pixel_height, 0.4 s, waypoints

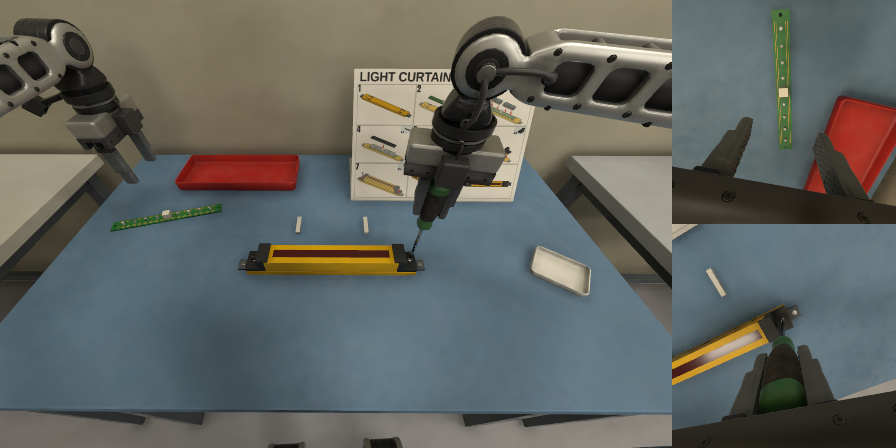R 151 293 292, 0 100 0, 98 -1 -22, 29. L -401 317 437, 0 100 0, 0 0 100, 63. Base. Head -2 49. Camera 469, 0 75 66, 100 0 0

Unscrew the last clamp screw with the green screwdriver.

R428207176501605500490 L139165152 B500500500
